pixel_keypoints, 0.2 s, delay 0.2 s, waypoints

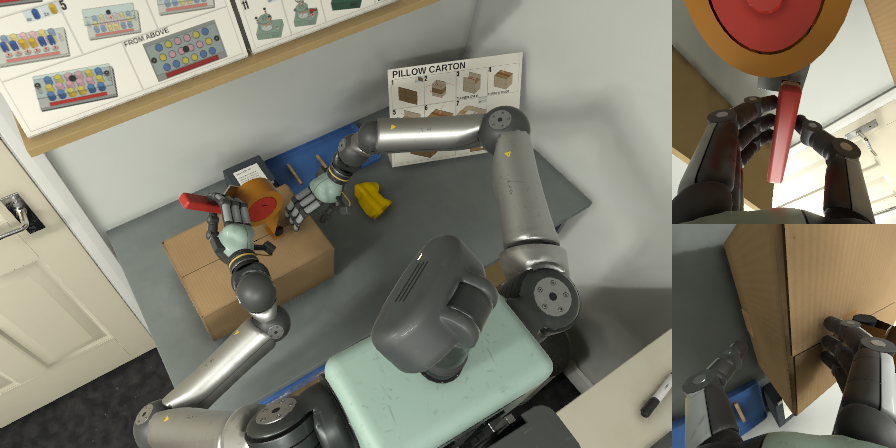R -70 -13 1362, -49 69 53, -71 4 -71, 87, tips 0 -54 145, 23 52 147, 0 52 146, -23 52 147. L -255 -36 1128, -44 -71 54, -58 69 44, 16, tips 0 18 144, 23 -14 146, 0 -16 145, -23 -17 146. Camera 1258, 1 -56 -83

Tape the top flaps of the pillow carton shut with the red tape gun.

R494443504486492501460494510t500500500i500490501m500491500r500494501 L402537507379482503385472512t500478490i500509497m500510497r500514494
